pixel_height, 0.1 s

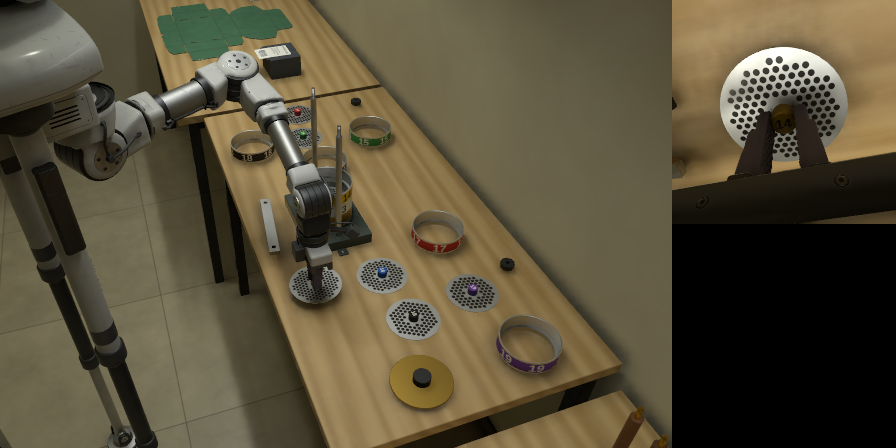R -45 994 984, 0 100 0, 33 0 -94, 20. Base. Camera 1034, 0 65 76, 100 0 0

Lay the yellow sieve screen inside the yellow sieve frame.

R306258087500500500480 B500500500
